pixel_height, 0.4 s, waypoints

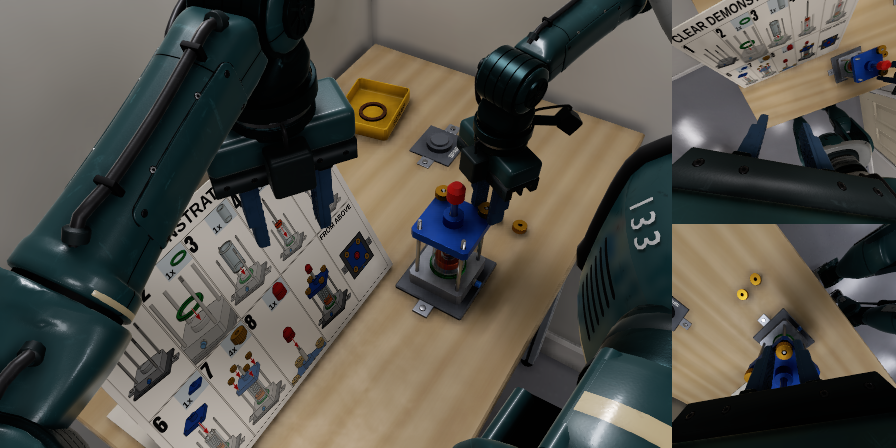R 164 646 573, -1 100 0, 41 1 -91, 28. L -65 406 353, 0 100 1, 94 0 34, 44. Base. Camera 794, -5 76 65, 100 6 0

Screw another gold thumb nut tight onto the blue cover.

R486205148500562500472 L290219388
